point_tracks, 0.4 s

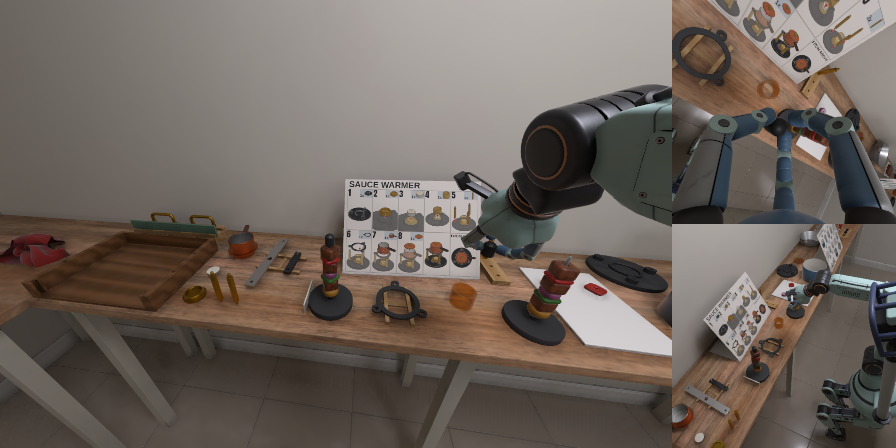R 288 33 416, 25 42 87, 95 -27 -14, 19, tips 0 -19 146, 12 7 144, -17 10 146. Base. Camera 478, 0 -88 -47
0: (520.1, 210.6, 0.312)
1: (478.9, 243.6, 0.419)
2: (500.8, 238.1, 0.414)
3: (0.000, -0.019, 0.146)
4: (0.012, 0.007, 0.144)
5: (-0.017, 0.010, 0.146)
base: (0.000, 0.000, 0.000)

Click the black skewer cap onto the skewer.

0: (585.3, 211.4, 0.309)
1: (536.6, 244.5, 0.412)
2: (551.8, 241.8, 0.407)
3: (0.000, -0.015, 0.145)
5: (-0.013, 0.005, 0.144)
